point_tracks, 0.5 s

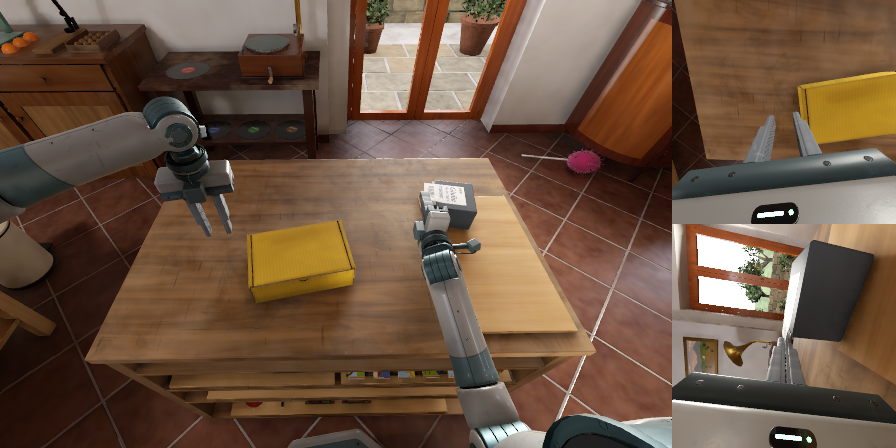R 250 -76 859, 7 -67 73, -1 74 68, 0. L -267 9 688, 0 66 75, 98 -15 13, 33. Base. Head -9 49. Camera 688, 0 -66 -75
0: (430.4, 225.0, 0.771)
1: (424.3, 193.3, 0.852)
2: (422.8, 198.9, 0.866)
10: (199.3, 187.6, 0.598)
11: (229.1, 225.3, 0.692)
12: (204.8, 229.0, 0.685)
base: (0.000, 0.000, 0.000)
head: (-0.150, 0.851)

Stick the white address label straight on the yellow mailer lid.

0: (430.7, 223.1, 0.765)
1: (424.5, 191.3, 0.846)
2: (423.0, 197.0, 0.860)
10: (199.3, 187.6, 0.598)
11: (229.1, 225.4, 0.692)
12: (204.8, 229.0, 0.684)
head: (-0.152, 0.850)
